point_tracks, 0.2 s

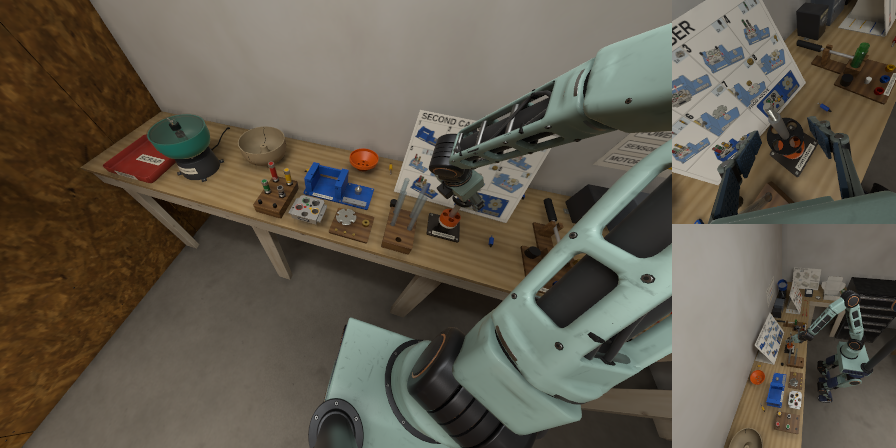R 385 -85 670, 57 18 80, 49 71 -50, 82. Base. Camera 678, 0 -57 -82
0: (458.9, 181.6, 0.573)
1: (451.2, 184.0, 0.695)
2: (477.6, 206.1, 0.644)
base: (0.000, 0.000, 0.000)

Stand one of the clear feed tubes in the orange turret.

0: (463.0, 175.2, 0.555)
1: (454.3, 178.8, 0.677)
2: (481.7, 201.2, 0.626)
